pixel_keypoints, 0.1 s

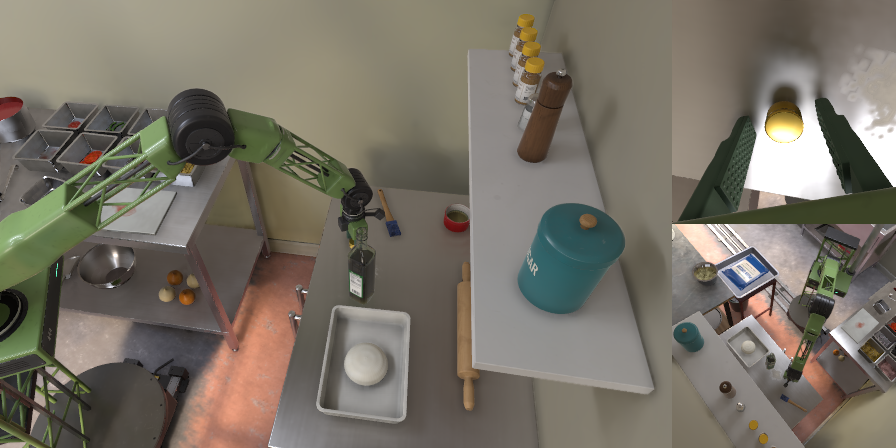R 58 63 1445, 4 66 75, 35 70 -63, 56. Camera 1141, -4 -66 -75

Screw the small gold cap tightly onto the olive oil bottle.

R517491500515523491520534509
